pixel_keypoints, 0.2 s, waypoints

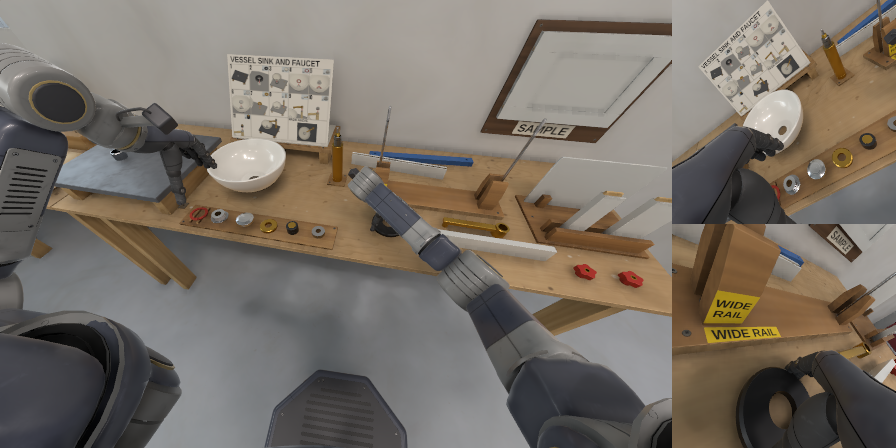R 173 -8 743, 3 67 74, 89 -36 29, 96, tips 15 -13 123, 21 107 124, 4 107 124, -15 121 115, -32 108 100. L -292 -93 470, 0 65 76, -13 75 -65, 96, tips 15 12 123, 21 -106 124, 4 -106 125, -13 -107 122, -28 -104 102. Base. Camera 1330, 0 -65 -76

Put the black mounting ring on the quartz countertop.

R557448485538499488565483486t500516504i500491502m501497501r499507496l499502499 L328348501345460501374409501
